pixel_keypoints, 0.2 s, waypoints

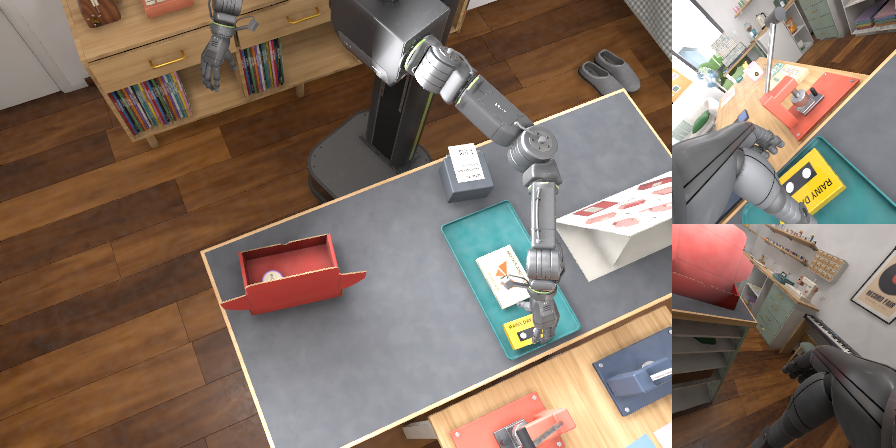R -309 -405 1522, 6 55 83, -50 74 -46, 79, tips 12 -7 104, 18 84 106, 4 85 106, -10 86 102, -23 85 87. L 478 243 1367, -4 36 93, -32 -89 33, 81, tips 13 8 104, 18 -87 105, 3 -87 105, -11 -87 102, -23 -84 88. Base. Camera 1440, 3 -36 -93

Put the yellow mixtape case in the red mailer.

R378227500400264501377298499i500501500m499501500r500500500l500500500 L714633515686620513704676513t500500500i500500501m500500500r500501500l500498499 B500500500
